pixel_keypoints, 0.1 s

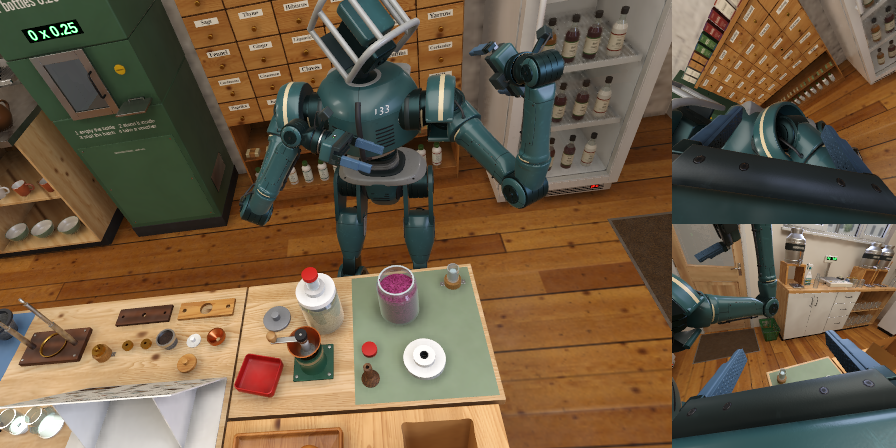R 90 -161 1081, 93 33 -17, -32 49 -81, 110. L 369 -368 1060, -17 -30 94, 69 65 33, 110. Base. Camera 1116, -17 -67 -72

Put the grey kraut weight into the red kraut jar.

R491379500 L658293491652312490609274493 B500500500
